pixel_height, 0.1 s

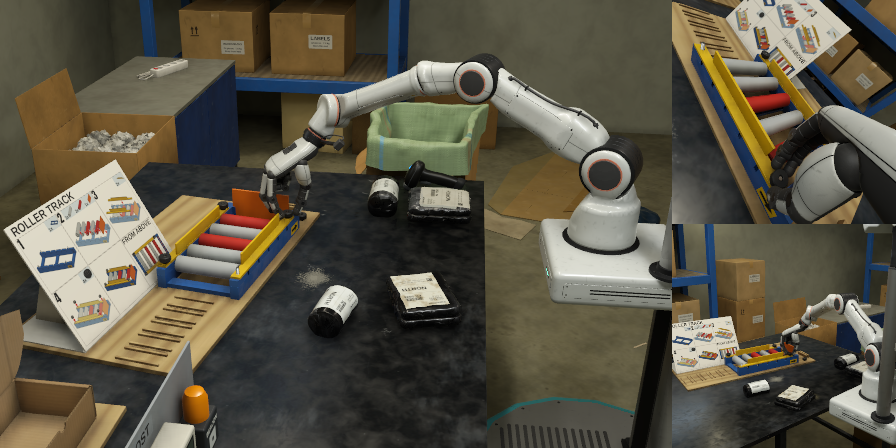R -131 885 1997, 0 100 -1, -97 -1 -25, 23, tips 21 41 176, 34 86 178, 9 86 178, -14 57 93, -30 55 85. Base. Camera 977, 0 42 91, 100 0 0

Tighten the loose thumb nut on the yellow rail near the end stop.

R287209091501518500482t503527492i498488496m499486494r500500496l501501496 B500500500
